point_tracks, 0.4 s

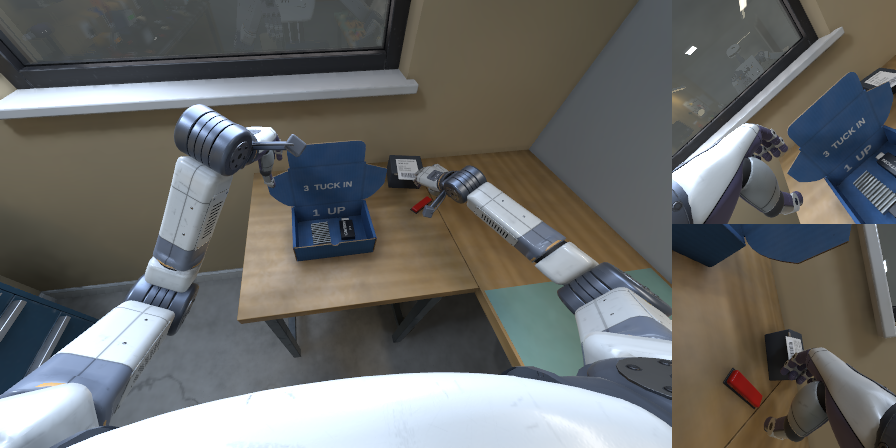R 313 -113 801, 38 22 90, -61 -68 42, 64, tips 15 7 124, 21 86 126, 4 86 125, -13 87 122, -28 89 109. L -140 -125 538, 1 41 91, -3 91 -41, 60, tips 14 -9 124, 21 -84 126, 4 -84 125, -13 -85 122, -28 -86 109. Base. Head -7 52. Camera 1502, 0 -61 -79
0: (426.9, 175.2, 0.693)
1: (437.8, 197.4, 0.784)
2: (418.6, 181.9, 0.819)
3: (0.015, 0.007, 0.124)
4: (0.021, 0.086, 0.126)
5: (0.004, 0.086, 0.125)
6: (-0.013, 0.087, 0.122)
7: (-0.028, 0.089, 0.109)
10: (256.4, 126.3, 0.428)
11: (270.5, 182.5, 0.522)
12: (275.4, 153.7, 0.554)
13: (0.014, -0.009, 0.124)
14: (0.021, -0.084, 0.126)
15: (0.004, -0.084, 0.125)
16: (-0.013, -0.085, 0.122)
17: (-0.028, -0.086, 0.109)
base: (0.000, 0.000, 0.000)
head: (-0.117, 0.909)

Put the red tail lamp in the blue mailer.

0: (420.9, 185.2, 0.712)
1: (430.1, 201.8, 0.809)
2: (416.4, 191.1, 0.833)
3: (0.015, 0.020, 0.124)
4: (0.021, 0.075, 0.126)
5: (0.004, 0.074, 0.125)
6: (-0.013, 0.076, 0.122)
7: (-0.028, 0.077, 0.109)
10: (256.5, 126.4, 0.428)
11: (270.5, 182.6, 0.522)
12: (275.4, 153.8, 0.554)
13: (0.015, -0.009, 0.124)
14: (0.021, -0.085, 0.126)
16: (-0.013, -0.085, 0.121)
